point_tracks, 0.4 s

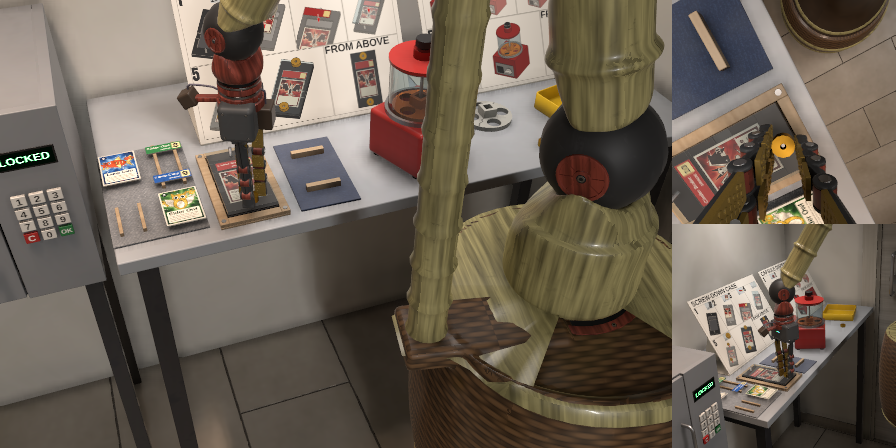R -137 -54 1182, 1 76 65, -11 65 -75, 22. Camera 775, 0 -76 -65
0: (242.8, 126.4, 1.104)
1: (251.8, 181.6, 1.198)
2: (246.7, 197.8, 1.166)

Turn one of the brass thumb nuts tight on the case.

0: (243.0, 126.7, 1.105)
1: (256.1, 180.4, 1.202)
2: (242.7, 199.5, 1.165)
